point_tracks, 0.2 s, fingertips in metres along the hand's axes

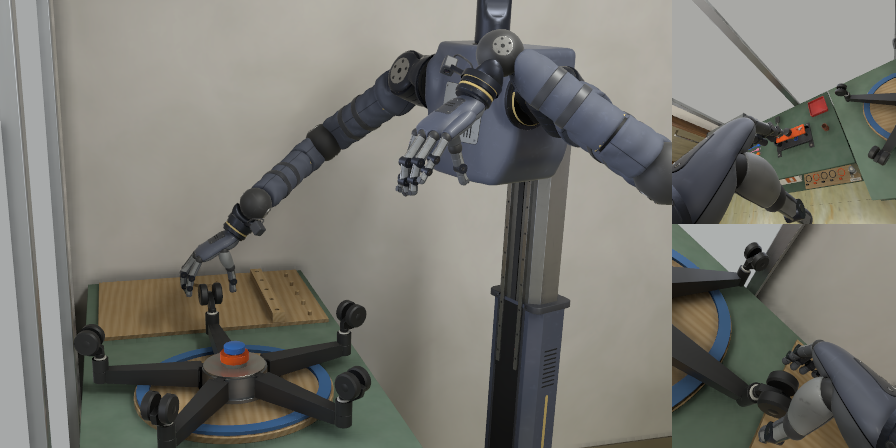R -287 149 1949, -5 95 30, -94 5 -32, 86, tips 15 -4 124, 21 97 125, 4 97 126, -13 98 121, -28 95 107. L 152 -66 1321, -2 96 27, 86 -13 50, 96, tips 15 12 123, 21 -106 124, 4 -106 125, -13 -107 122, -28 -104 102. Base. Camera 796, 2 -96 -27
0: (210.3, 238.3, 1.913)
1: (232.6, 286.1, 1.966)
2: (186.6, 289.5, 1.931)
3 thumb: (0.015, -0.004, 0.124)
4 index: (0.021, 0.097, 0.125)
5 middle: (0.004, 0.097, 0.126)
6 ring: (-0.013, 0.098, 0.121)
7 little: (-0.028, 0.095, 0.107)
10: (436.7, 103.5, 1.289)
11: (462.1, 177.1, 1.350)
12: (402.6, 184.5, 1.292)
13 thumb: (0.015, 0.012, 0.123)
14 index: (0.021, -0.106, 0.124)
15 middle: (0.004, -0.106, 0.125)
16 ring: (-0.013, -0.107, 0.122)
17 little: (-0.028, -0.104, 0.102)
base: (0.000, 0.000, 0.000)

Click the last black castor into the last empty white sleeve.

0: (210.2, 238.1, 1.912)
1: (232.2, 286.0, 1.965)
2: (186.8, 289.4, 1.931)
3 thumb: (0.015, -0.003, 0.125)
4 index: (0.021, 0.097, 0.126)
6 ring: (-0.013, 0.097, 0.122)
7 little: (-0.028, 0.097, 0.106)
10: (436.8, 103.6, 1.289)
11: (462.2, 177.1, 1.350)
12: (402.7, 184.6, 1.292)
